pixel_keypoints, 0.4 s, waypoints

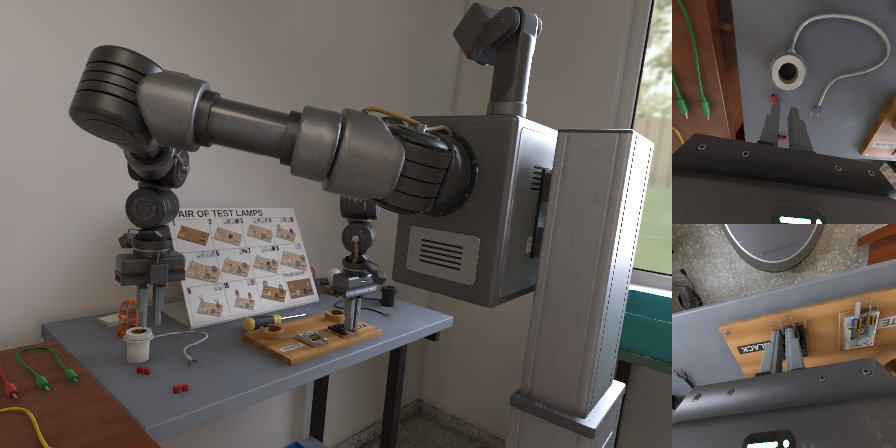R 35 234 1074, -9 99 12, -67 3 -74, 7. L -345 175 841, -9 99 13, 77 -1 63, 13. Base. Camera 403, 9 -99 -12

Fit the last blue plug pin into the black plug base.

R519573500518644504508648497 L316545500 B500500500
